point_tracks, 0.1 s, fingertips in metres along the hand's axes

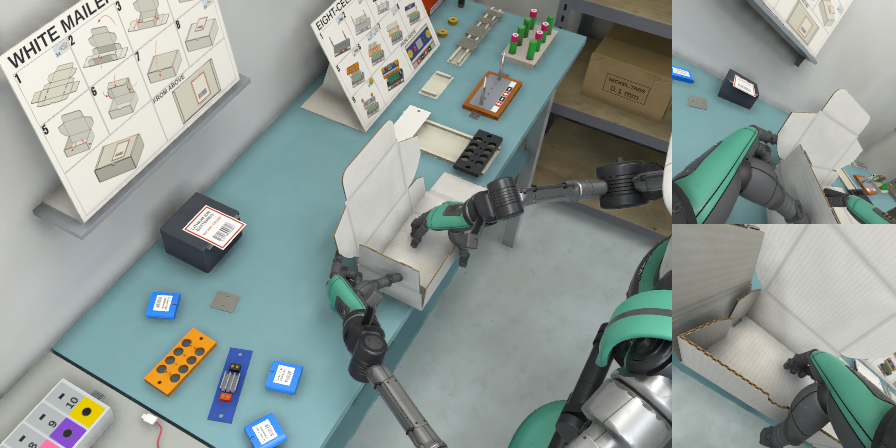R 209 55 1540, 3 66 75, -85 -37 36, 91, tips 16 -4 124, 21 102 125, 4 102 125, -13 103 122, -28 102 104. L 58 77 1408, 49 -46 74, 86 36 -35, 73, tips 16 13 123, 15 -107 123, 6 -43 74, -10 -40 66, -22 -39 59. Base. Camera 2062, -1 -66 -75
0: (443.9, 210.0, 1.450)
1: (464.6, 261.3, 1.520)
2: (414.7, 239.9, 1.560)
3 thumb: (0.016, -0.004, 0.124)
4 index: (0.021, 0.102, 0.125)
5 middle: (0.004, 0.102, 0.125)
6 ring: (-0.013, 0.103, 0.122)
7 little: (-0.028, 0.102, 0.104)
10: (334.5, 299.7, 1.319)
11: (389.2, 274.7, 1.392)
12: (344.7, 255.4, 1.425)
13 thumb: (0.016, 0.013, 0.123)
14 index: (0.015, -0.107, 0.123)
15 middle: (0.006, -0.043, 0.074)
16 ring: (-0.010, -0.040, 0.066)
17 little: (-0.022, -0.039, 0.059)
base: (0.000, 0.000, 0.000)

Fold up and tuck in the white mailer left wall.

0: (442.0, 212.7, 1.460)
1: (464.6, 263.6, 1.526)
2: (415.5, 244.1, 1.569)
3 thumb: (0.016, -0.003, 0.124)
5 middle: (0.004, 0.099, 0.127)
6 ring: (-0.013, 0.103, 0.121)
10: (341.1, 301.3, 1.320)
11: (395.9, 276.4, 1.392)
12: (351.4, 257.0, 1.425)
13 thumb: (0.016, 0.013, 0.122)
14 index: (0.015, -0.105, 0.124)
16 ring: (-0.010, -0.041, 0.066)
17 little: (-0.021, -0.039, 0.059)
